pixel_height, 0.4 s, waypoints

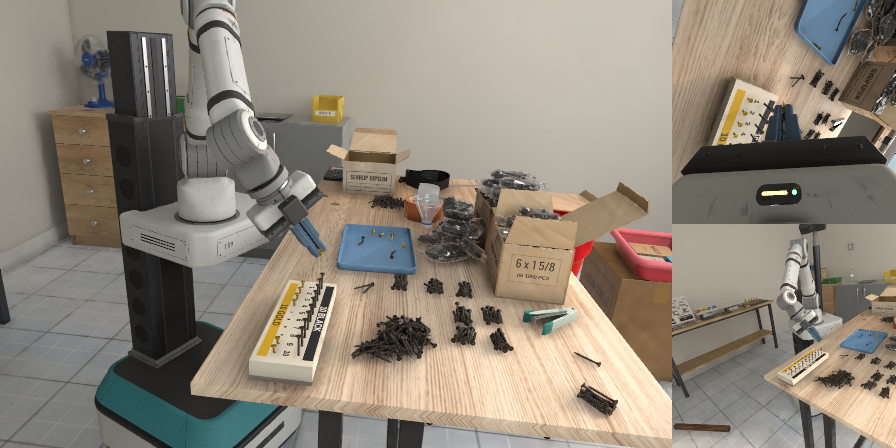R -21 311 770, 53 82 22, 71 -57 41, 2. Base. Camera 412, 1 33 94, 100 -4 0

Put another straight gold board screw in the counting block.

R287270107447498488498 B500500500
